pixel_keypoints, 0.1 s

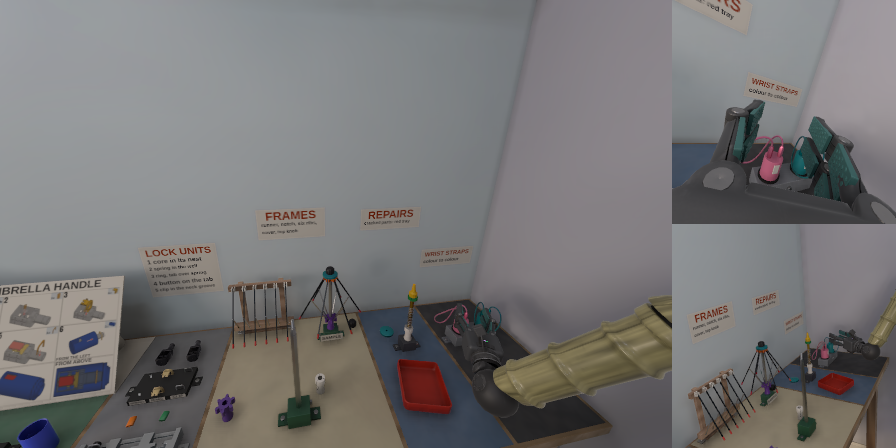R 420 282 717, 29 -41 87, 96 10 -27, 60. Base. Camera 707, 0 -95 -33

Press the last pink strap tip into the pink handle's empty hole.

R644685496620630497648638496 B500500500
